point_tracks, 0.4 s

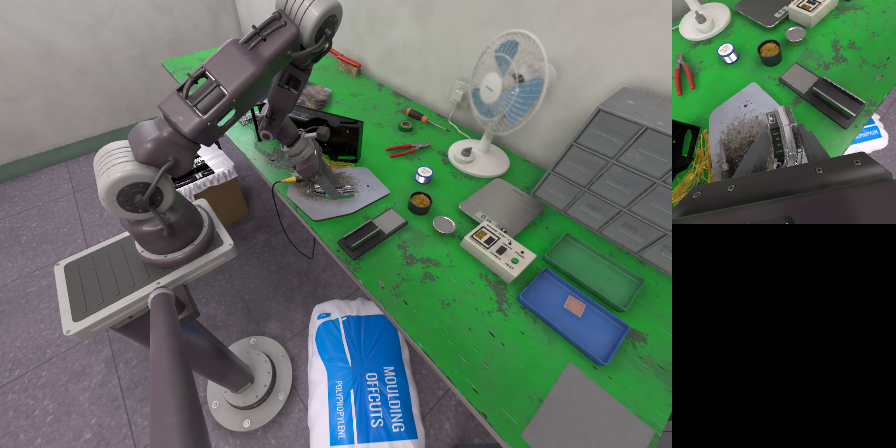R -3 -102 778, 53 52 67, 3 77 -63, 48. Camera 631, 0 -63 -78
0: (308.7, 158.3, 0.698)
1: (333.6, 179.0, 0.799)
2: (334.3, 195.5, 0.756)

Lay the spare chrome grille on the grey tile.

0: (305.4, 171.1, 0.749)
1: (329.0, 189.3, 0.849)
2: (329.7, 204.2, 0.810)
